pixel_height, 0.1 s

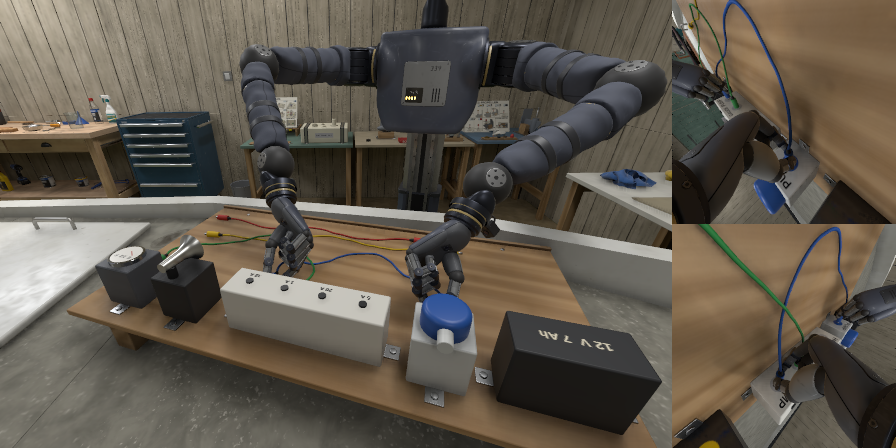R -119 328 437, -43 51 -75, 88 42 -22, 0, tips 17 38 124, 17 61 125, 7 45 63, -10 43 56, -22 42 51. L 148 332 347, -10 50 -86, 84 -42 -34, 2, tips 17 -33 124, 16 -56 126, 7 -45 63, -10 -43 56, -22 -42 51. Camera 374, -1 46 89, 100 2 0

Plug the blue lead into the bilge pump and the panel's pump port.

R270275046500500500499t503527487i503473488m500500500r500500500l500500500 L437311042500500500498t501473489i506528486r500500500l501500501
